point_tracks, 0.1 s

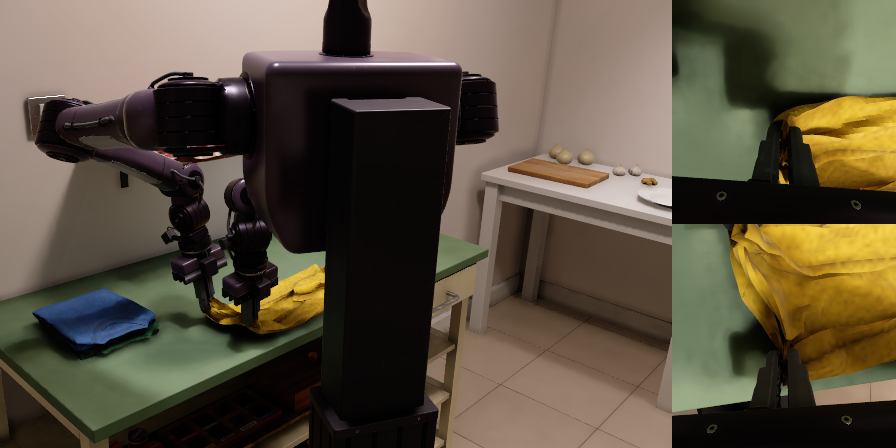R -179 199 1422, -6 86 51, 69 -33 65, 6. L -282 173 1486, 11 93 36, 67 -34 66, 7. Base. Camera 1492, 4 -94 -33
0: (249.6, 270.7, 1.360)
1: (244.8, 320.5, 1.413)
2: (254.3, 315.2, 1.430)
10: (196.1, 251.9, 1.442)
11: (210.9, 299.3, 1.494)
12: (201.1, 304.4, 1.477)
base: (0.000, 0.000, 0.000)

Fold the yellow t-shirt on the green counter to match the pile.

0: (252.2, 264.2, 1.360)
1: (246.6, 314.3, 1.412)
2: (255.5, 309.6, 1.428)
10: (198.5, 245.2, 1.443)
11: (211.8, 293.7, 1.492)
12: (203.8, 297.7, 1.478)
